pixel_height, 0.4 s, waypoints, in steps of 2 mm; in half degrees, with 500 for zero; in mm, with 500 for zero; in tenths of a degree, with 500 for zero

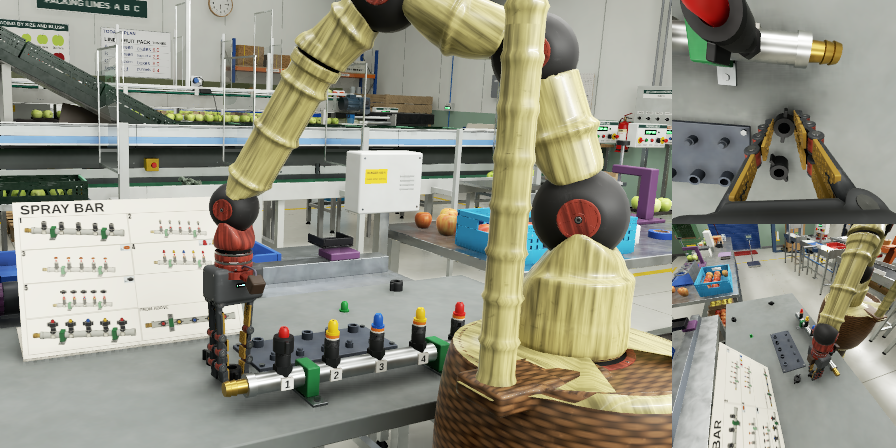R -160 460 1120, 0 100 0, -80 0 -60, 32. Base. Camera 1337, 1 18 98, 100 -4 0

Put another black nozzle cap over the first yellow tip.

R232350452500483500468 B500500500
